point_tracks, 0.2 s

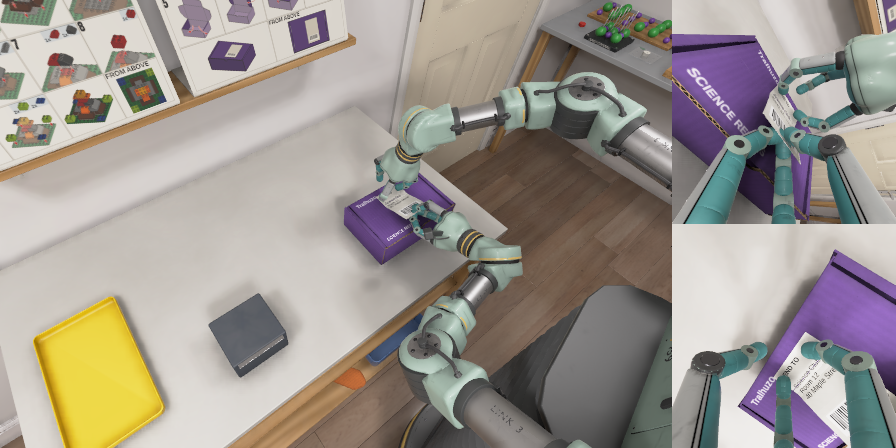R 133 -96 984, -17 41 90, 57 79 -24, 43, tips 0 -30 146, 26 15 145, -25 14 146. L 199 -31 934, -55 -45 70, -16 -77 -62, 0, tips 0 7 147, 6 -4 146, -5 -4 147. Base. Camera 1624, 2 -59 -80
0: (402.0, 159.8, 0.876)
1: (379.3, 176.4, 0.991)
2: (393.9, 195.0, 0.976)
3: (0.000, -0.030, 0.146)
4: (0.026, 0.015, 0.145)
5: (-0.025, 0.014, 0.146)
10: (454.2, 233.1, 0.849)
11: (416.2, 207.1, 0.927)
12: (416.4, 213.5, 0.940)
13: (0.000, 0.007, 0.147)
14: (0.006, -0.004, 0.146)
15: (-0.005, -0.004, 0.147)
base: (0.000, 0.000, 0.000)

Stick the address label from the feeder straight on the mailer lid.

0: (401.6, 161.8, 0.882)
1: (378.9, 177.7, 0.997)
2: (394.0, 196.8, 0.981)
3: (0.000, -0.029, 0.146)
4: (0.026, 0.015, 0.147)
5: (-0.027, 0.016, 0.147)
10: (454.4, 233.1, 0.849)
11: (416.3, 205.6, 0.925)
12: (416.6, 215.0, 0.943)
13: (0.000, -0.008, 0.137)
14: (-0.011, 0.006, 0.133)
15: (0.014, 0.008, 0.132)
